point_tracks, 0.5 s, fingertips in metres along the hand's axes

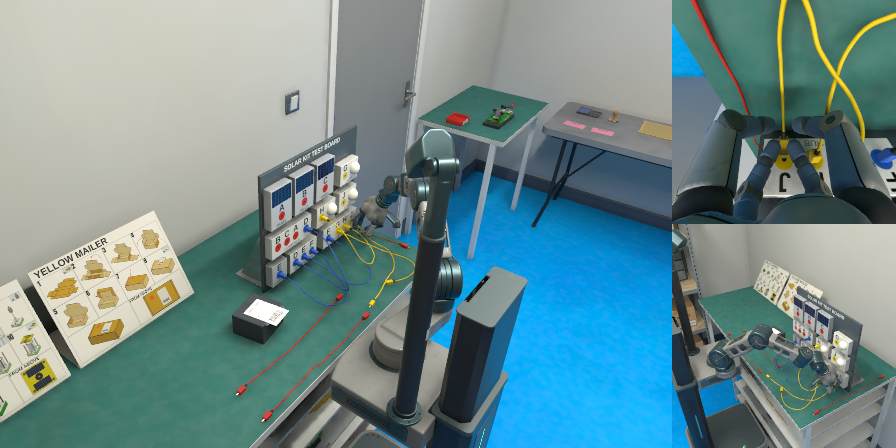R 94 11 2147, -45 56 70, -89 -22 -40, 28, tips 0 -29 157, 28 0 158, 0 18 159, -19 0 159. Base. Camera 1214, 4 -84 -53
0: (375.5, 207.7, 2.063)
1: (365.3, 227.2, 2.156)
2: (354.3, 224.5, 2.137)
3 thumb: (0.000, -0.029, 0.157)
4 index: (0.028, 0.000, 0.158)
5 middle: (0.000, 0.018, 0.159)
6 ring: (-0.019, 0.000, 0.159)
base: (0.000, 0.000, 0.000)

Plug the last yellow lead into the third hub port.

0: (373.7, 207.0, 2.066)
1: (361.0, 225.2, 2.157)
2: (353.6, 223.2, 2.143)
5 middle: (0.000, 0.002, 0.151)
6 ring: (-0.002, 0.000, 0.152)
